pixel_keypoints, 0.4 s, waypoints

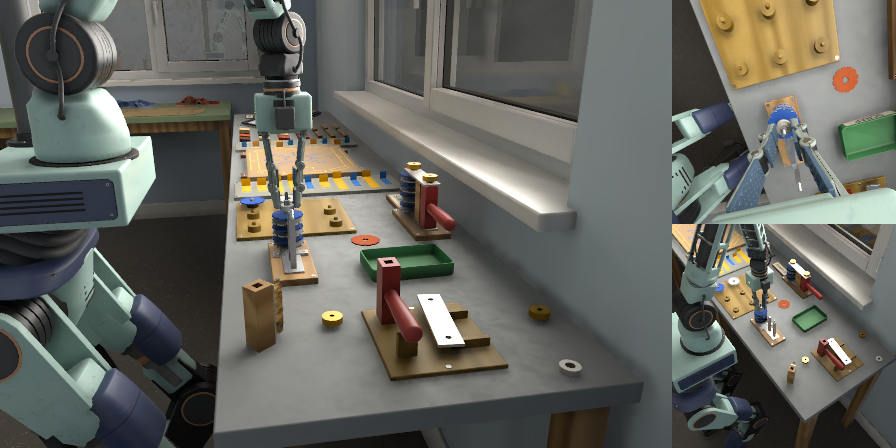R -90 -52 1007, 1 95 32, 99 -7 16, 23. Base. Camera 384, -1 -95 -33

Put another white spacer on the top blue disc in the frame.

R447368504440466504461464503 B500500500
